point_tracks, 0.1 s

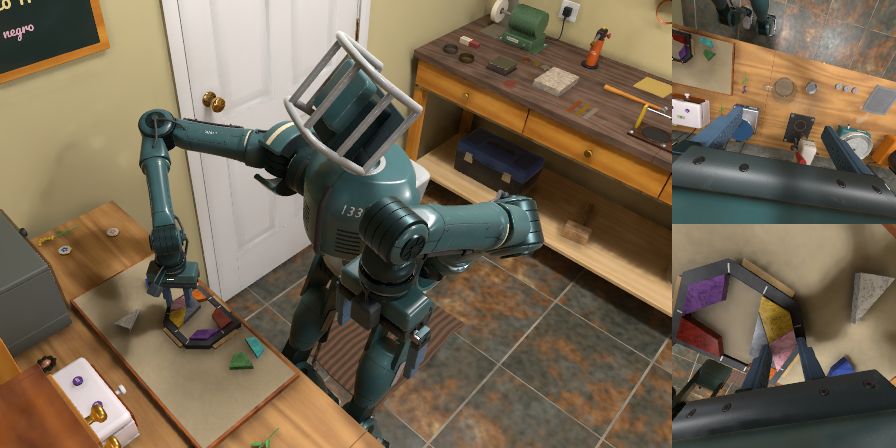R -385 189 1400, -5 74 67, -100 -4 -4, 35. L 56 160 780, -4 73 68, 72 50 -49, 110. Base. Camera 1161, 4 -73 -68
0: (171.1, 266.6, 1.319)
1: (189.4, 300.4, 1.401)
2: (166.6, 299.7, 1.399)
10: (384.5, 281.9, 0.698)
11: (412.9, 369.6, 0.748)
12: (341.3, 312.8, 0.812)
base: (0.000, 0.000, 0.000)

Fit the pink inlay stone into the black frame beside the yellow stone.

0: (171.1, 266.5, 1.319)
1: (192.4, 300.5, 1.401)
2: (163.5, 299.6, 1.398)
10: (384.8, 281.8, 0.698)
11: (413.2, 369.5, 0.748)
12: (341.5, 312.8, 0.812)
